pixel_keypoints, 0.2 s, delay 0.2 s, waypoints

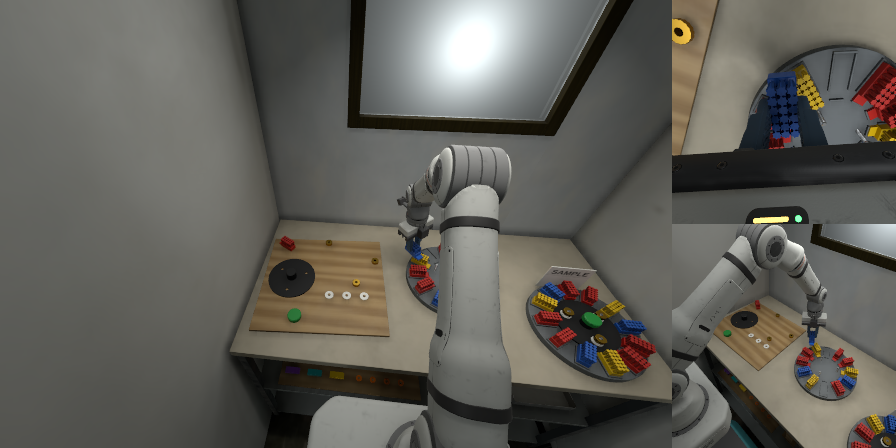R 277 77 936, 11 73 68, 87 -40 28, 25. Base. Camera 807, 0 -74 -67

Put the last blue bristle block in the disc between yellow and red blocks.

R600488537592527536600521530 B499500501
